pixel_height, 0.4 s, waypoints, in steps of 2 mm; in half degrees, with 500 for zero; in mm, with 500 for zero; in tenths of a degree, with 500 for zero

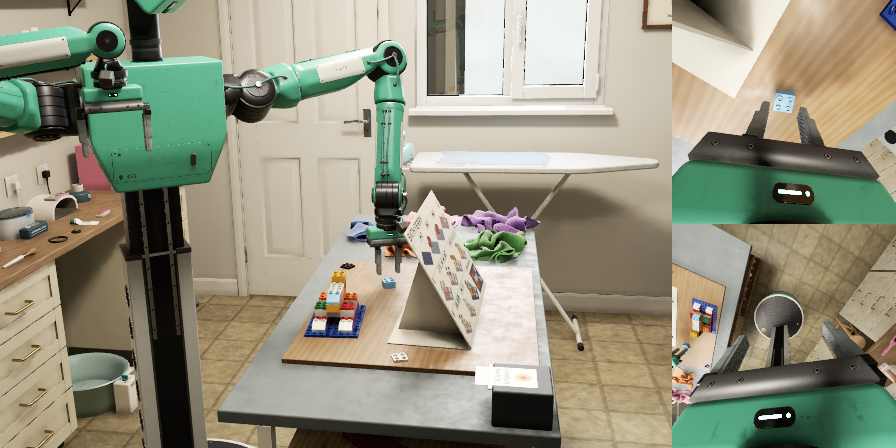R -443 257 1522, 0 100 0, -92 0 -39, 110. L 121 701 2016, -1 100 0, -98 -1 -20, 42. Base. Camera 1604, -1 27 96, 100 3 0

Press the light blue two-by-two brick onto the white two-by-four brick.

R116147674500500500500 L387279436 B500500500
